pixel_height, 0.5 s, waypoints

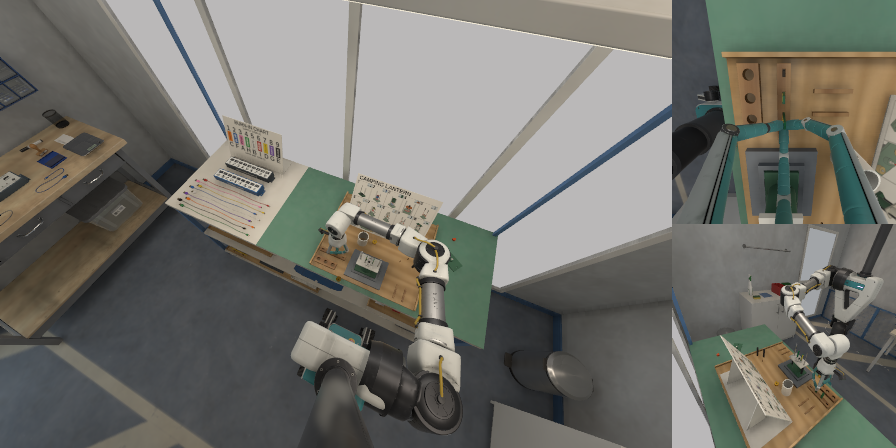R 5 1067 419, 0 100 0, 81 0 58, 0, tips 0 -6 200, 6 4 200, -4 2 199. Base. Camera 1132, 0 88 48, 100 0 0

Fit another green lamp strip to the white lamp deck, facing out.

R342248154t500508497i490493495m508496496 B500500500
